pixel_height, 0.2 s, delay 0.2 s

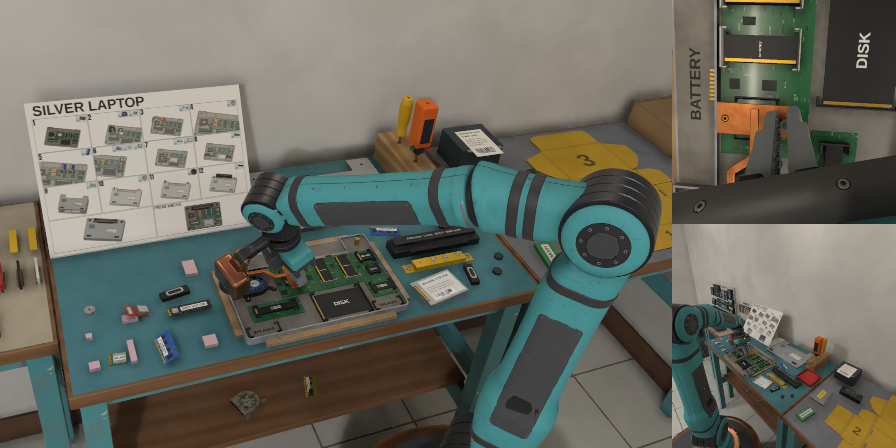R 29 956 1043, 27 94 21, 61 0 -79, 8. Camera 994, 7 62 79, 99 -11 0

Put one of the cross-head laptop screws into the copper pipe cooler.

R297277035500500500510
